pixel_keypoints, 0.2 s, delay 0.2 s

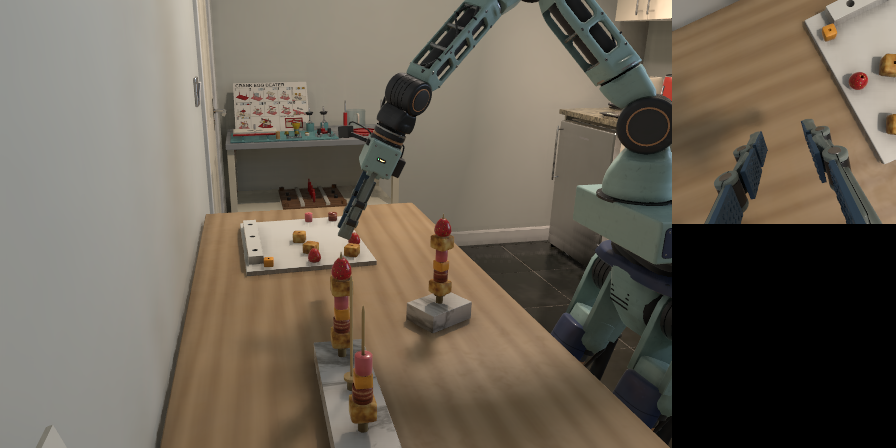R 23 0 1157, -41 87 27, -1 -30 95, 44. Base. Camera 504, -1 -95 -31

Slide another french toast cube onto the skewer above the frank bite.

R513420590491499591492486586 B500500500
